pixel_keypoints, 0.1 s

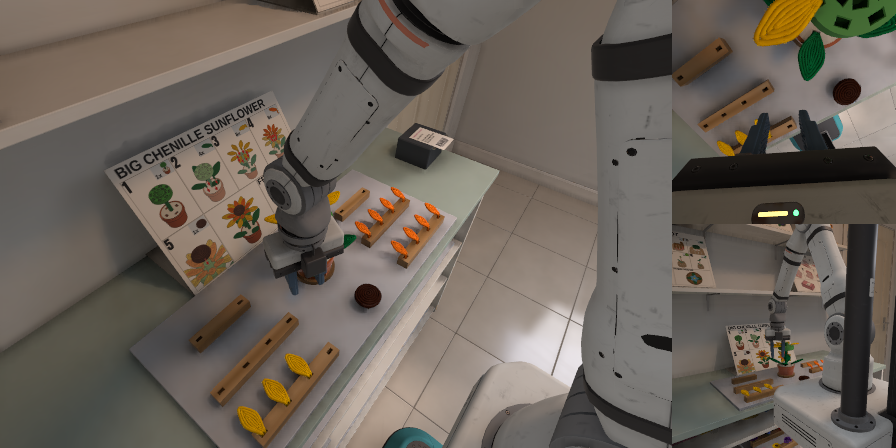R -50 97 588, -3 68 73, 89 -31 32, 37. Base. Camera 644, 2 -70 -71

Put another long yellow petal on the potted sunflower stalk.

R460566486451646476477615494 B500500500
